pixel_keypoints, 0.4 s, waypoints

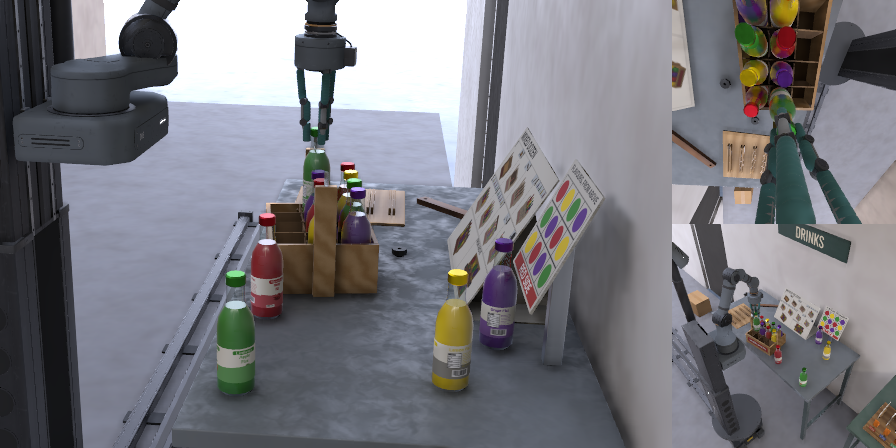R -37 -178 1868, -3 95 32, -64 22 -74, 29. Base. Camera 660, 3 -95 -31

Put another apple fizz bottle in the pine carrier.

R483307506484394501477397512 B500500500
